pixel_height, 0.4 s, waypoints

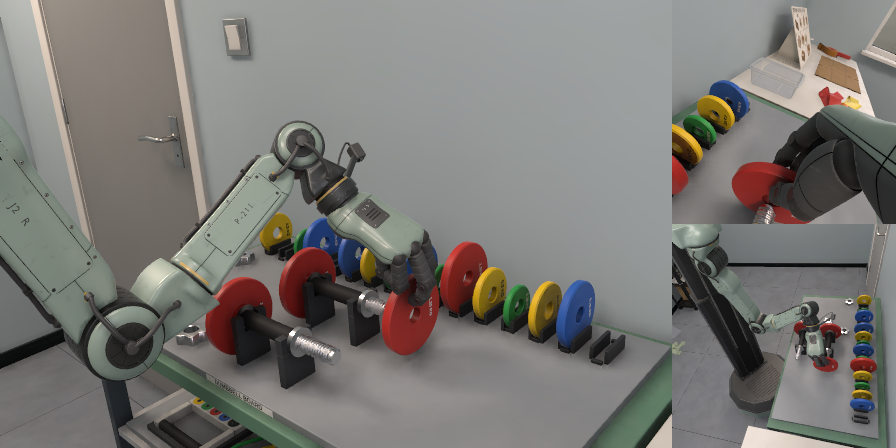R 76 419 885, 21 96 21, 72 0 -70, 8, tips 18 42 148, 30 70 150, 5 70 149, -13 51 67. Base. Camera 554, -3 33 94, 100 8 0

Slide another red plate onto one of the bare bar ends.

R408289131500500500492t508539482i497479491m501482491r500500500 B500500500
